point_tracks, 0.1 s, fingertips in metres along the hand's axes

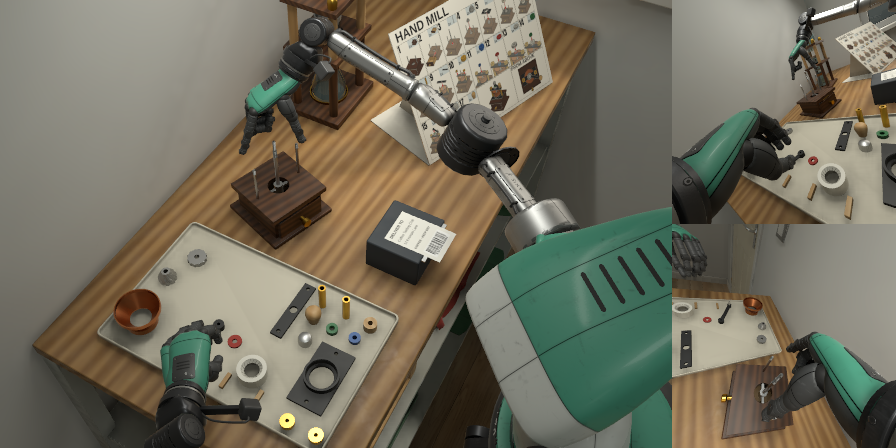R -120 -152 1353, 4 79 61, -95 22 -22, 68, tips 15 -10 124, 15 103 124, 7 43 74, -10 40 66, -22 39 60. L -192 202 1153, 14 10 98, 21 97 -13, 16, tips 15 -32 124, 21 -62 125, 4 -62 125, -13 -63 122, -28 -65 109. Base. Camera 2004, -1 -63 -78
0: (264.6, 83.5, 1.280)
1: (293.7, 137.4, 1.362)
2: (248.1, 146.4, 1.343)
3 thumb: (0.015, -0.010, 0.124)
4 index: (0.015, 0.103, 0.124)
5 middle: (0.007, 0.043, 0.074)
6 ring: (-0.010, 0.040, 0.066)
7 little: (-0.022, 0.039, 0.060)
10: (189.2, 355.0, 1.035)
11: (216.6, 360.4, 1.151)
12: (212.4, 338.3, 1.155)
13 thumb: (0.015, -0.032, 0.124)
14 index: (0.021, -0.062, 0.125)
15 middle: (0.004, -0.062, 0.125)
16 ring: (-0.013, -0.063, 0.122)
17 little: (-0.028, -0.065, 0.109)
base: (0.000, 0.000, 0.000)

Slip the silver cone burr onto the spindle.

0: (264.5, 83.5, 1.280)
1: (294.2, 137.3, 1.362)
2: (247.5, 146.5, 1.343)
3 thumb: (0.015, -0.012, 0.123)
4 index: (0.015, 0.105, 0.124)
5 middle: (0.007, 0.043, 0.073)
6 ring: (-0.010, 0.040, 0.065)
7 little: (-0.021, 0.039, 0.059)
10: (189.3, 355.0, 1.035)
11: (216.6, 360.4, 1.151)
12: (212.5, 338.2, 1.156)
13 thumb: (0.015, -0.031, 0.124)
15 middle: (0.004, -0.063, 0.125)
17 little: (-0.028, -0.064, 0.109)
